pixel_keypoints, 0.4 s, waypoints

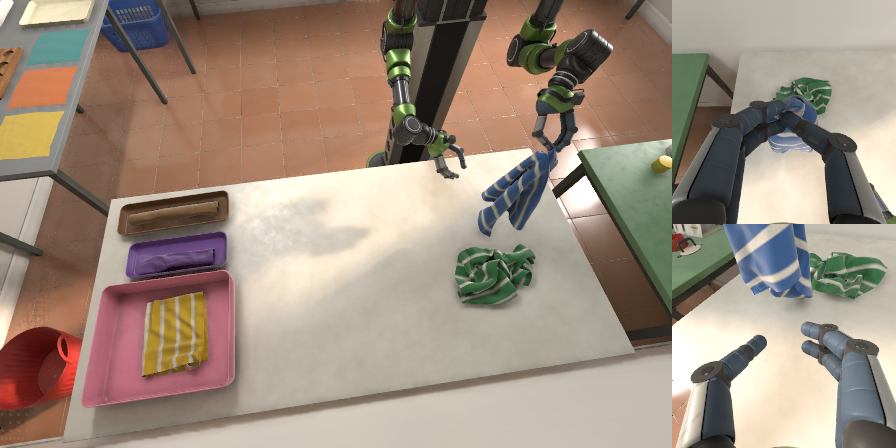R 426 -189 1111, 64 75 19, -70 67 -26, 38, tips 0 -28 146, 12 27 147, -12 27 146. L 581 -207 851, 12 96 27, -99 11 6, 0, tips 0 5 142, 12 -8 145, -12 -4 143. Base. Camera 1057, -1 -44 -90

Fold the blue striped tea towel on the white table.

R597381512627409499616427492t500499499i500500500m500500500 L719310486714382480722381480t500496498i500505498m500502499 B500500500
